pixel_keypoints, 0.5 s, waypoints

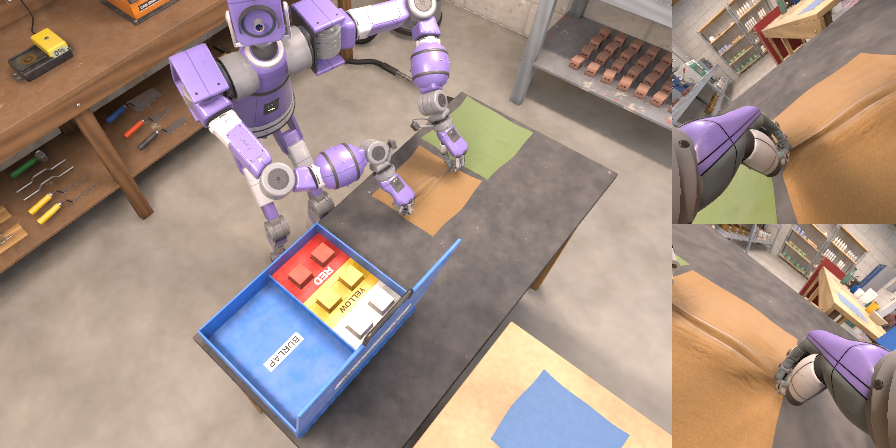R 203 -49 1562, 6 56 83, 71 56 -43, 0, tips 17 42 121, 23 54 124, 6 54 122, -10 42 56. L 370 -190 1643, 7 56 82, -70 -56 44, 0, tips 18 -53 118, 23 -64 124, 5 -52 121, -10 -40 61. Base. Camera 1300, -6 -55 -83

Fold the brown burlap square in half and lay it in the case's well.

R565441502561473502566479503t500507498i499494499m500498500r500500500 L616374502608409503613414503t499500501i499503500m500501501r500498495 B500500500
